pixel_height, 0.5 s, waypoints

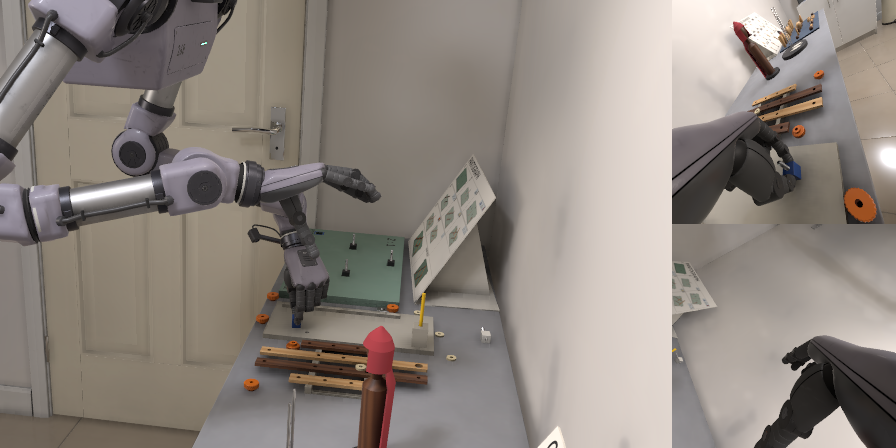R 26 344 1053, 71 71 0, 65 -64 41, 96, tips 15 -12 123, 26 105 124, 5 106 125, -16 106 122, -40 102 103. L -38 654 1384, 0 100 0, -43 0 90, 3, tips 13 -33 123, 21 -59 125, 5 -44 67, -11 -40 59, -27 -37 55. Base. Camera 690, 2 31 95, 100 -6 0

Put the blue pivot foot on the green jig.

R339222346i500500500m500500500r500500500 L302277083501448501497t506481493i498519492m500499496r500498497l500498496
